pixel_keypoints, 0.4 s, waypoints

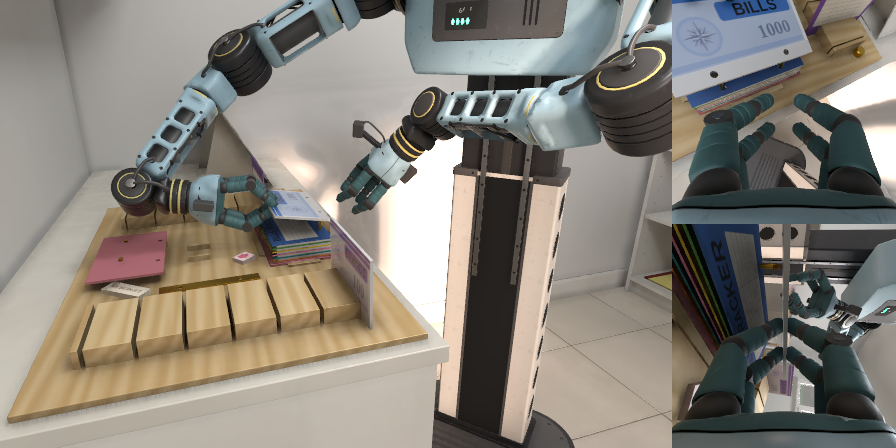R -117 -33 821, 98 8 18, 14 -95 -28, 0, tips 19 -5 130, 19 8 130, -19 7 130, -19 -6 130. L 30 -51 875, -61 57 55, 20 -57 80, 19, tips 19 18 131, 19 -18 131, -19 -18 131, -19 18 131. Base. Camera 1140, -2 -94 -34

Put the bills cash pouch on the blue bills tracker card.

R365460500433488505435468504t500533475i500454453m500454452r500544453 L558396500517449503513467497t500500500i500500500m500500500r500500499 B500500500
